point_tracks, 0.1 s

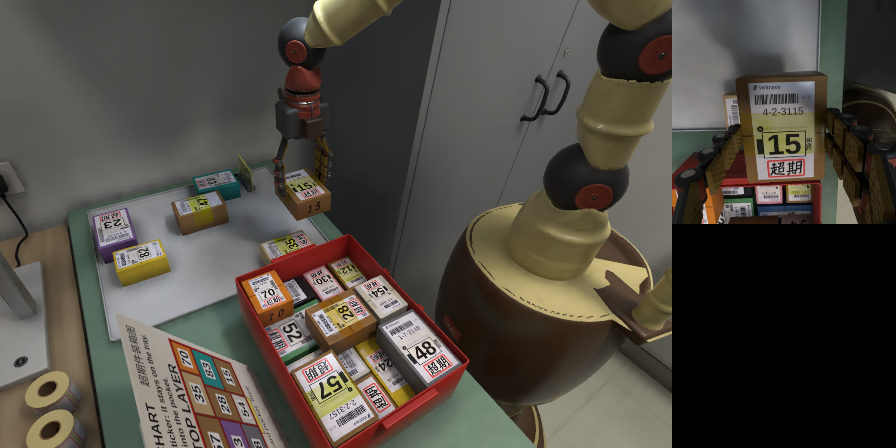R -72 -89 835, -6 76 65, 85 -31 43, 81. Base. Camera 672, 5 -76 -65
0: (301.4, 130.0, 0.757)
1: (279.7, 187.7, 0.813)
2: (321.9, 175.3, 0.857)
base: (0.000, 0.000, 0.000)

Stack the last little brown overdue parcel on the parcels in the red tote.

0: (313.7, 145.0, 0.720)
1: (291.7, 204.3, 0.777)
2: (332.7, 191.2, 0.818)
